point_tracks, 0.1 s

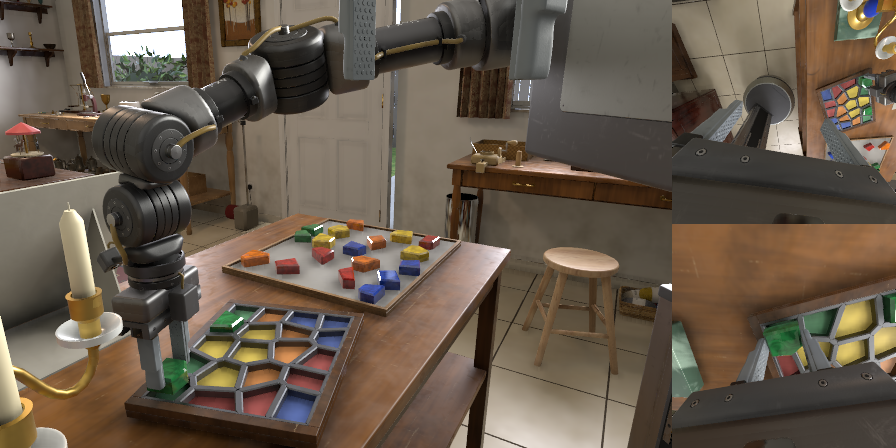R -216 183 606, 1 95 30, 26 -29 92, 45. L 54 -95 269, 0 96 29, -64 -22 73, 110. Base. Camera 406, 0 -96 -29
0: (156.3, 279.5, 0.571)
1: (151.9, 380.2, 0.576)
2: (181.8, 351.5, 0.636)
10: (444.0, -199.2, 0.234)
11: (353.8, 60.4, 0.316)
12: (539.4, 52.3, 0.221)
base: (0.000, 0.000, 0.000)

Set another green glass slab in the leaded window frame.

0: (157.8, 286.4, 0.574)
1: (155.6, 384.2, 0.584)
2: (180.9, 359.3, 0.635)
10: (443.8, -199.1, 0.234)
11: (353.7, 60.3, 0.317)
12: (539.0, 52.0, 0.221)
